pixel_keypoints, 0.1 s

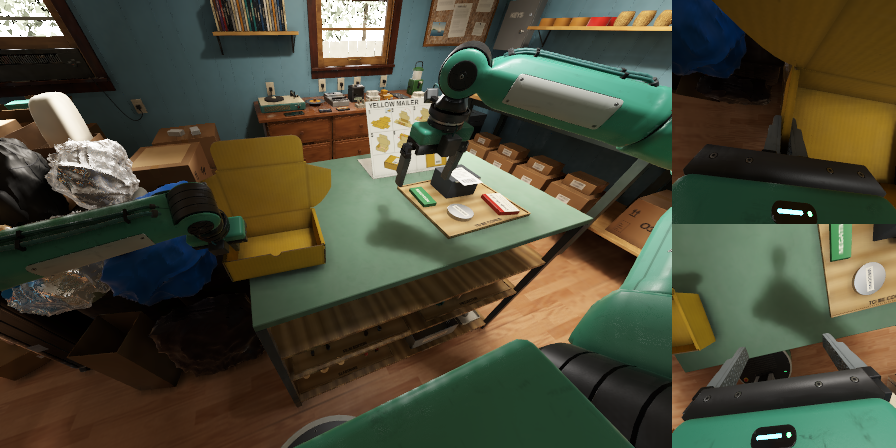R 203 -109 518, -4 68 73, 97 -16 20, 110. L -269 59 582, -10 41 91, 97 -16 18, 9. Base. Head -20 41. Camera 489, 0 -75 -66

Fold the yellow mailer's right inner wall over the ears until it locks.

R625329468576422458631411458 L377506499400531498391533501 B500500500 E500500
